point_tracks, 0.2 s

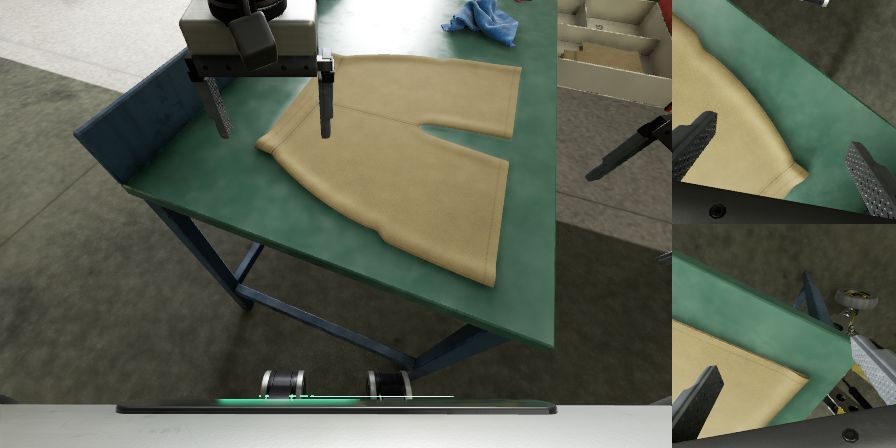R 357 -16 352, -14 50 85, 29 85 -45, 110. L -73 -117 351, 0 54 84, -100 0 0, 110. Base. Head 0 57. Camera 643, 0 -54 -84
0: (776.2, 133.7, 0.250)
1: (596.0, 168.4, 0.381)
2: (677.6, 258.7, 0.323)
10: (248.8, 8.2, 0.250)
11: (219.2, 124.5, 0.351)
12: (328.3, 124.4, 0.351)
base: (0.000, 0.000, 0.000)
head: (0.001, 1.001)

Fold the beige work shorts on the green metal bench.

0: (746.4, 146.8, 0.259)
1: (582.3, 176.2, 0.391)
2: (646.9, 267.6, 0.328)
10: (249.0, 7.5, 0.249)
11: (219.3, 124.0, 0.350)
12: (328.5, 124.0, 0.350)
head: (0.003, 1.000)
